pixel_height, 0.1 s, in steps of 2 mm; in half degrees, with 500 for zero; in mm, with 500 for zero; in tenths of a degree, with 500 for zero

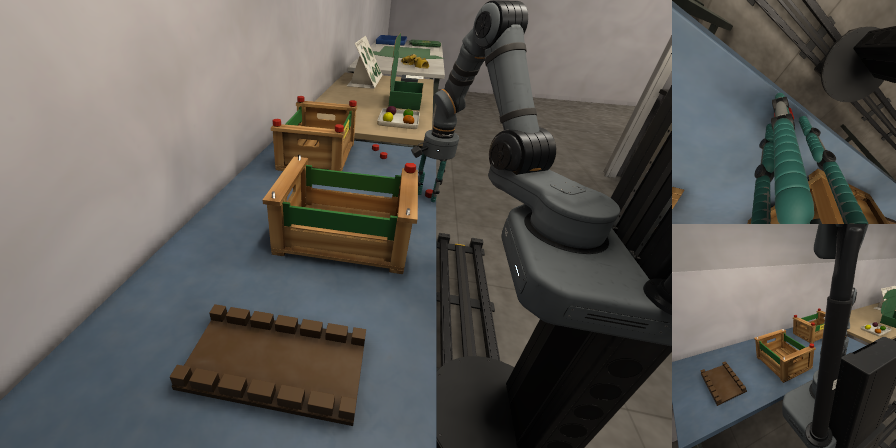R 327 564 1022, 0 100 1, 94 1 -35, 50. Base. Camera 1361, 2 56 83, 100 -3 0

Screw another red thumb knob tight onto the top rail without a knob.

R429192398500500500460
